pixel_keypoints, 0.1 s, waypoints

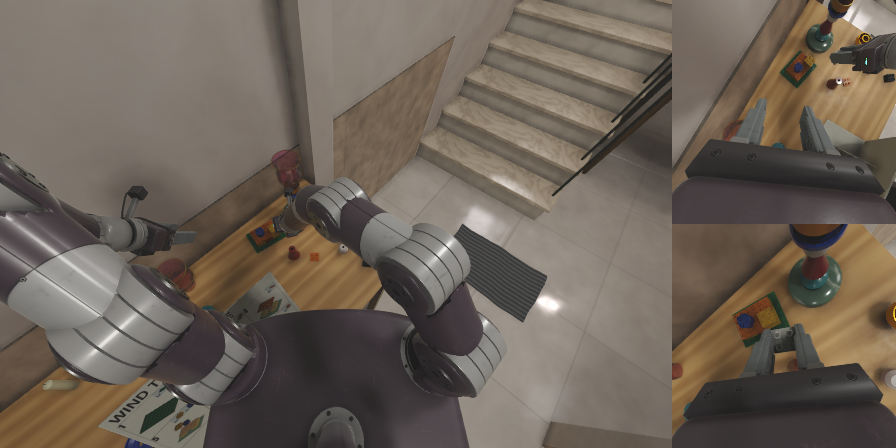R -173 0 900, -29 6 96, 93 -23 29, 30. L -398 24 673, 19 2 98, 93 32 -19, 48. Base. Camera 888, 0 -53 -85

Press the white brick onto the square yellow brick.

R447490516435496508445491508 L302514500 B500500500
